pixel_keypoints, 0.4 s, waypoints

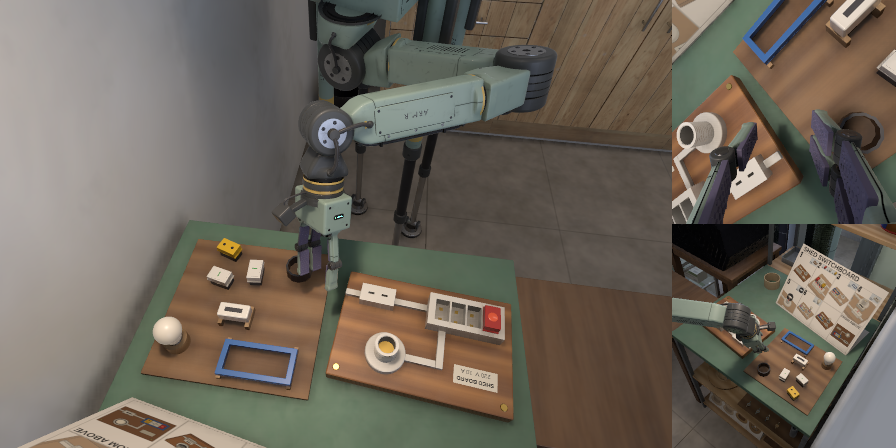R -27 81 683, -5 89 45, -60 -38 70, 52. Base. Camera 1476, -1 -60 -80

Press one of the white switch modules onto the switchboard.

R413458534425560557392537516 B500500500
